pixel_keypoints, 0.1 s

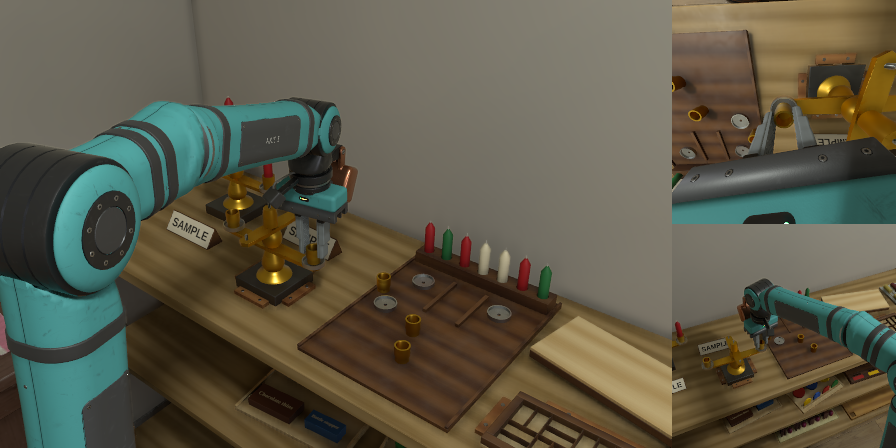R -39 40 1232, 1 86 51, -88 -24 42, 25. Camera 782, -2 -86 -51

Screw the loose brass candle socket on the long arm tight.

R474441500479538501475530498
